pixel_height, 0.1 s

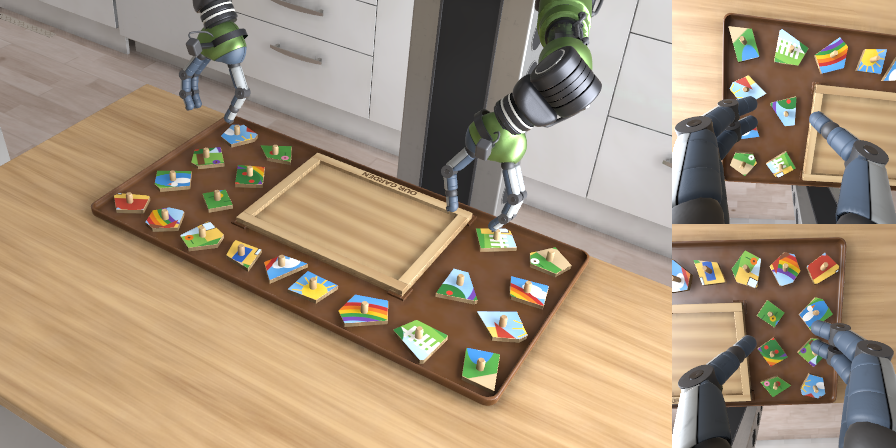R -189 779 1336, -18 96 -24, -87 -4 49, 59, tips 0 -39 146, 12 37 147, -12 37 147. L 241 778 1052, -18 95 -26, -85 -1 53, 56, tips 0 37 146, 12 -36 147, -12 -36 147. Base. Camera 963, 2 61 79, 100 -4 0

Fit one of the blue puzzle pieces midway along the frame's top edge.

R212123154504503496479t500512500i500488500m500488500 L440220155505500498479t500488500i500512500m500512500
